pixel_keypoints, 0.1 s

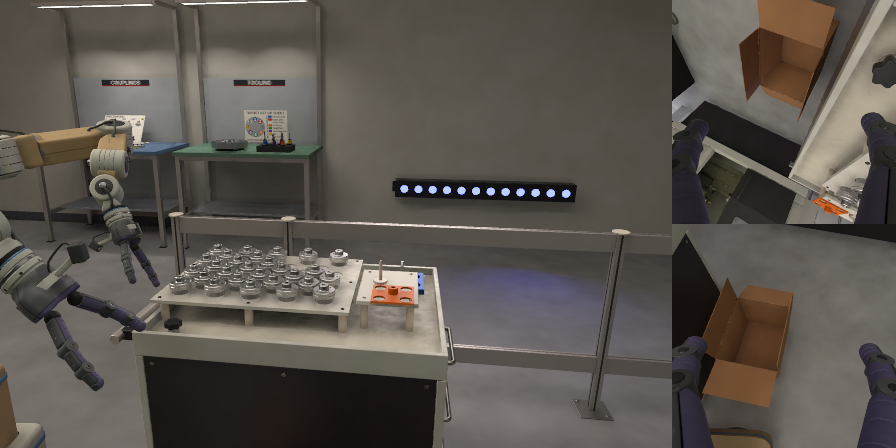R -301 172 682, 71 68 21, 2 27 -96, 126, tips 0 -75 146, 0 74 147. L -447 130 1155, 44 89 -15, -1 17 99, 126, tips 0 75 146, 0 -74 147. Base. Camera 623, 0 -96 -27

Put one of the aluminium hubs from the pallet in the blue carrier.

R210600500t500500500i500500500 L292506504319575513308570517t500500500 B500500500
